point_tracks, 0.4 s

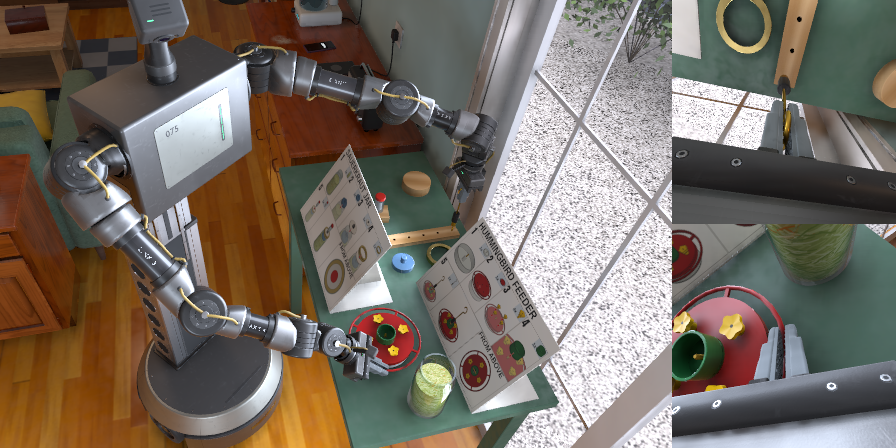R 121 377 1423, 70 49 53, -12 81 -58, 5. L 386 -82 1685, -6 68 73, -24 -72 65, 5. Camera 1324, 6 -68 -73
0: (350.2, 351.7, 1.360)
1: (382.1, 363.7, 1.431)
2: (381.4, 373.1, 1.416)
10: (469.9, 166.8, 1.597)
11: (459.2, 193.5, 1.693)
12: (462.3, 199.1, 1.677)

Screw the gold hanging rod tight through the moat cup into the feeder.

0: (350.0, 351.8, 1.360)
1: (381.8, 364.6, 1.430)
2: (381.2, 372.2, 1.418)
10: (461.3, 172.3, 1.545)
11: (451.4, 200.3, 1.639)
12: (452.9, 205.0, 1.626)
